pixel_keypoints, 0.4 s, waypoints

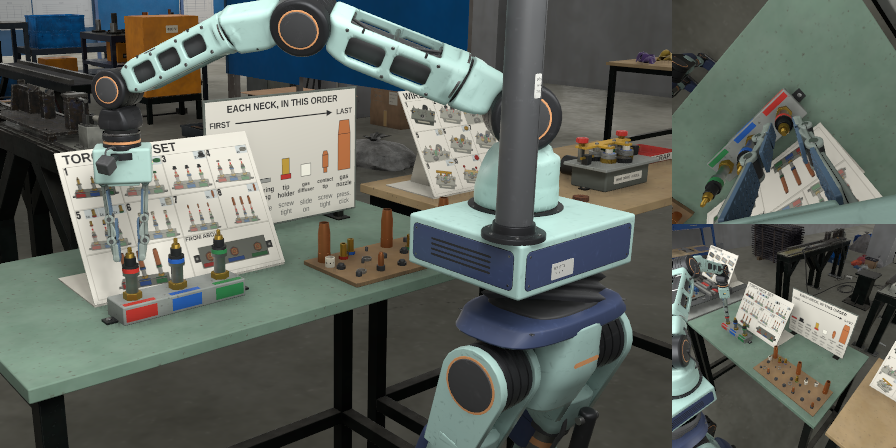R -364 42 1508, 0 96 28, -99 4 -16, 29. Base. Camera 586, 0 -96 -28

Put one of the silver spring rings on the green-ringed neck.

R313397505332496504304497506 B500500500
